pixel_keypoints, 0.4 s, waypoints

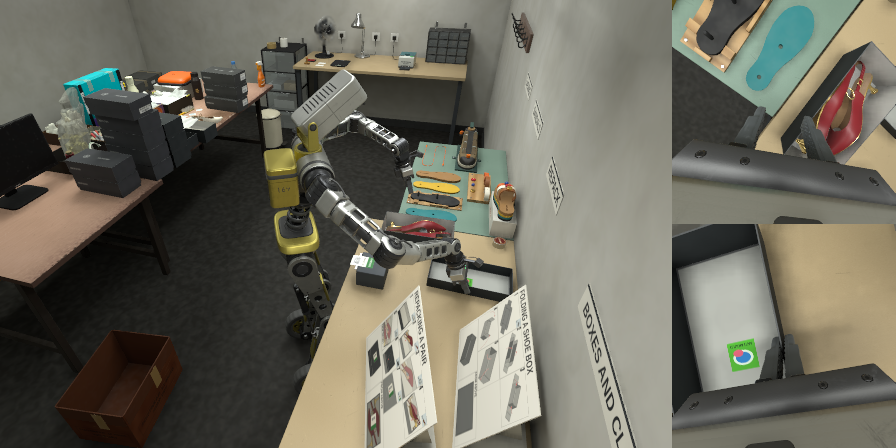R 495 247 1532, 43 80 42, -33 57 -76, 5. L 327 -163 1824, 28 77 57, 14 55 -82, 51. Base. Camera 1141, -1 -81 -59

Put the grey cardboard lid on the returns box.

R619560500629594497629597503 L566411500 B500500500
